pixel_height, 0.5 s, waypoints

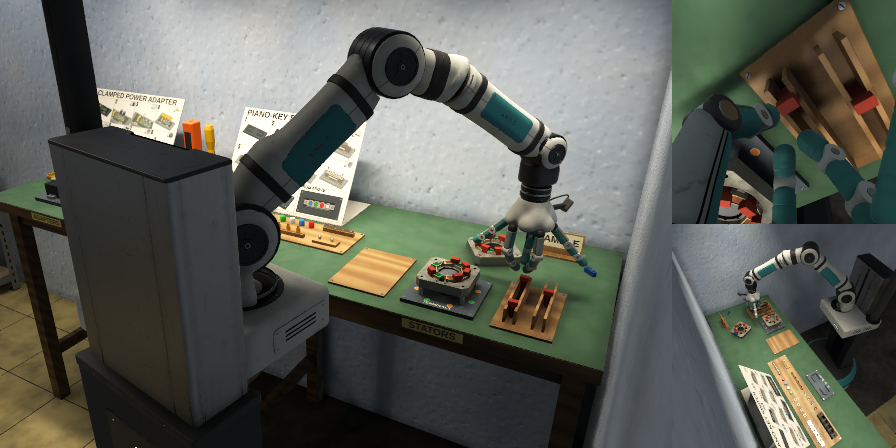R 403 562 1081, -2 100 1, -47 0 -88, 22, tips 0 -19 147, 113 -37 129, 11 15 146, -11 16 146, -112 -36 130. Base. Camera 644, 0 40 92, 100 0 0

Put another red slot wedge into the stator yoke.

R526265075499500498501t500500500i499500500m500500500r500500500l498500498 B500500500
